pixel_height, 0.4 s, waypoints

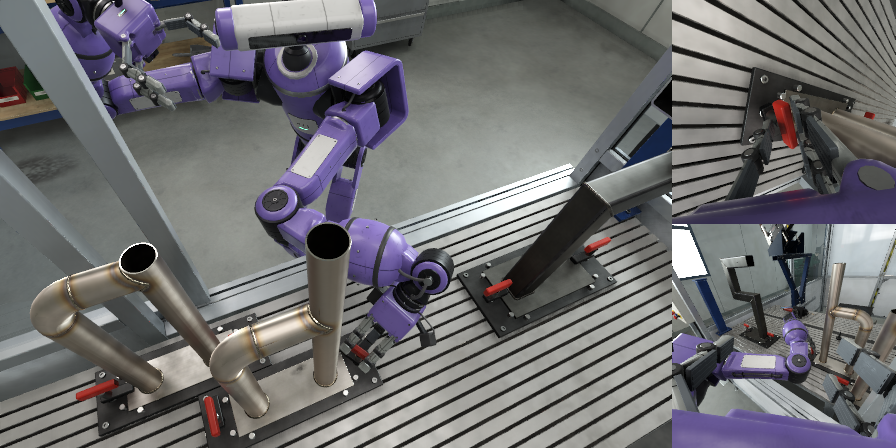R -241 395 612, 84 26 -47, -53 28 -80, 128. L 78 810 250, -47 82 -33, -49 -55 -68, 30. Camera 878, 2 81 58, 100 -3 0

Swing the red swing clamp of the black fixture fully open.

R193069483 L362349068499535503470
